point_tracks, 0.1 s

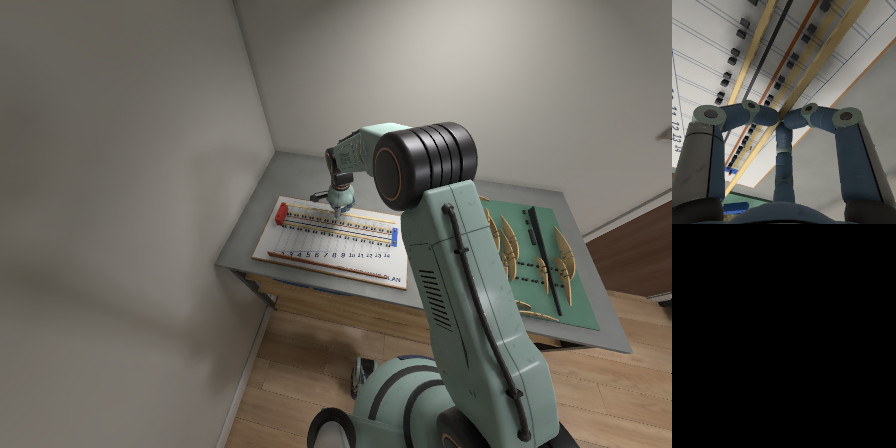R 14 -42 828, 0 54 84, 19 -82 53, 5, tips 0 -15 132, 7 4 132, -7 4 132. Base. Camera 737, 0 -54 -84
0: (339.4, 190.0, 0.727)
1: (338.1, 214.3, 0.821)
2: (339.4, 208.9, 0.834)
3: (0.000, -0.015, 0.132)
4: (0.007, 0.004, 0.132)
5: (-0.007, 0.004, 0.132)
base: (0.000, 0.000, 0.000)

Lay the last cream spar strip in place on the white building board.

0: (339.4, 193.0, 0.739)
1: (338.2, 216.1, 0.835)
2: (339.2, 211.8, 0.846)
3: (0.000, -0.012, 0.130)
4: (0.003, 0.001, 0.129)
5: (-0.003, 0.002, 0.129)
